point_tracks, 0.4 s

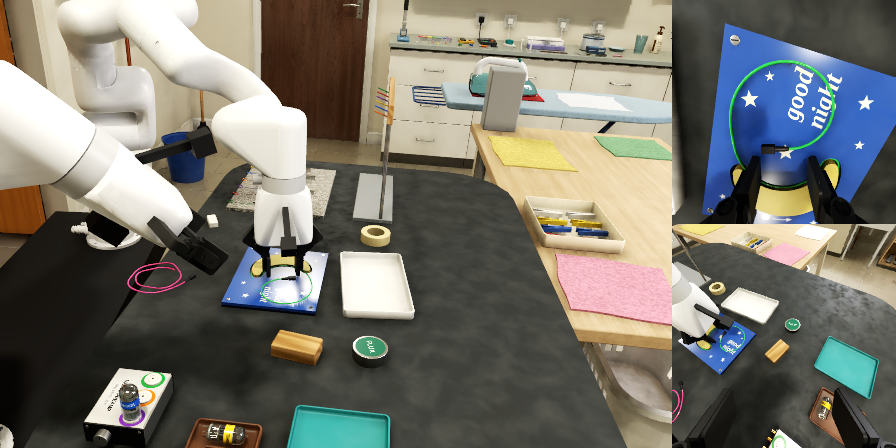R -162 21 682, 59 52 61, 45 42 -79, 89. L -97 70 1035, -5 90 44, -98 4 -18, 46. Camera 1412, 5 -89 -44
0: (117.5, 184.3, 0.608)
1: (189.1, 221.2, 0.725)
2: (212.9, 261.5, 0.639)
10: (282.3, 201.2, 0.982)
11: (263.6, 262.0, 1.029)
12: (299.8, 260.2, 1.041)

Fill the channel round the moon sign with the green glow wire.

0: (117.4, 184.3, 0.608)
1: (189.0, 221.2, 0.725)
2: (212.8, 261.4, 0.639)
10: (282.7, 198.3, 0.977)
11: (263.9, 259.1, 1.025)
12: (300.4, 258.2, 1.035)
